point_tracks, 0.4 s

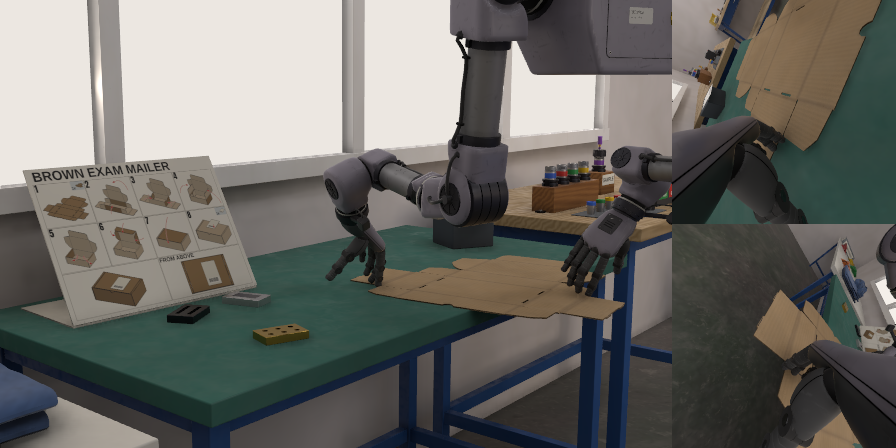R 537 112 1777, -7 84 54, -75 31 -58, 96, tips 15 -12 123, 26 103 125, 5 106 125, -16 106 122, -40 102 103. L 36 109 1784, -37 88 30, -77 -11 -63, 96, tips 15 12 123, 26 -108 123, 5 -106 125, -16 -106 122, -40 -102 103. Base. Camera 1221, 0 -99 -16
0: (614.2, 228.5, 1.712)
1: (616.1, 268.3, 1.811)
2: (583.1, 288.2, 1.743)
3: (0.015, -0.012, 0.123)
4: (0.026, 0.103, 0.125)
5: (0.005, 0.106, 0.125)
6: (-0.016, 0.106, 0.122)
7: (-0.040, 0.102, 0.103)
10: (375.2, 224.5, 1.748)
11: (330.6, 274.4, 1.747)
12: (373.8, 278.3, 1.820)
13: (0.015, 0.012, 0.123)
14: (0.026, -0.108, 0.123)
15: (0.005, -0.106, 0.125)
16: (-0.016, -0.106, 0.122)
17: (-0.040, -0.102, 0.103)
base: (0.000, 0.000, 0.000)

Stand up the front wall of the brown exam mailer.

0: (617.9, 229.3, 1.678)
1: (619.9, 269.9, 1.776)
2: (586.3, 290.2, 1.709)
4: (0.026, 0.106, 0.124)
10: (377.5, 222.3, 1.764)
11: (333.0, 271.4, 1.762)
12: (375.5, 275.9, 1.836)
14: (0.026, -0.107, 0.123)
